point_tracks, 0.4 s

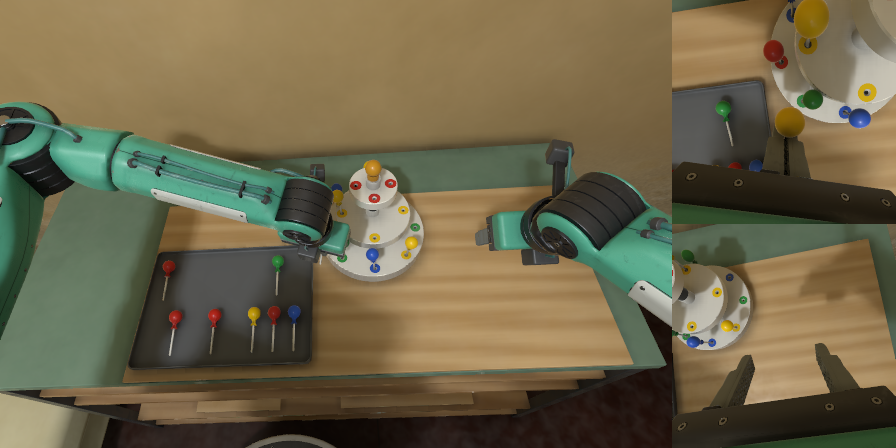R 266 20 590, 5 13 99, 100 -6 -4, 70. L -28 47 726, 8 33 94, 96 23 -16, 3. Base. Camera 763, -7 -55 -83
0: (544.8, 226.9, 0.471)
1: (477.0, 237.6, 0.592)
2: (536.2, 234.4, 0.588)
10: (311.9, 228.1, 0.612)
11: (326.0, 249.2, 0.724)
12: (314.7, 246.3, 0.727)
base: (0.000, 0.000, 0.000)

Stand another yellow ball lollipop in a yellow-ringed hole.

0: (544.6, 226.9, 0.472)
1: (476.9, 237.6, 0.593)
2: (536.1, 234.4, 0.589)
10: (341.7, 239.6, 0.588)
11: (358.0, 241.5, 0.703)
12: (347.6, 238.1, 0.707)
